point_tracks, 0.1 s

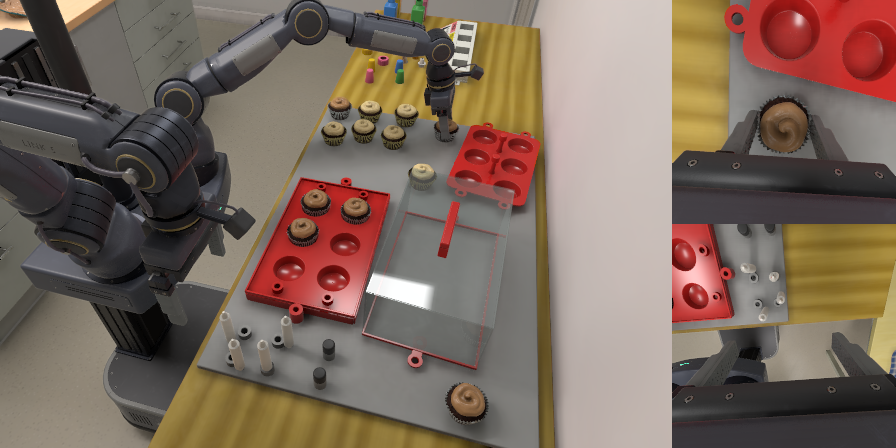R -188 77 667, 0 69 72, -26 70 -67, 110. L 294 -257 1291, 25 72 65, -27 70 -67, 59. Base. Camera 800, 0 -69 -72
0: (177.5, 218.2, 0.581)
1: (217.5, 244.9, 0.711)
2: (174.8, 318.6, 0.624)
10: (441.1, 85.4, 1.213)
11: (444.1, 134.8, 1.265)
12: (447.5, 118.0, 1.317)
base: (0.000, 0.000, 0.000)

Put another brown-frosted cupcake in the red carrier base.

10: (441.0, 85.5, 1.213)
11: (444.2, 134.5, 1.266)
12: (447.5, 118.3, 1.316)
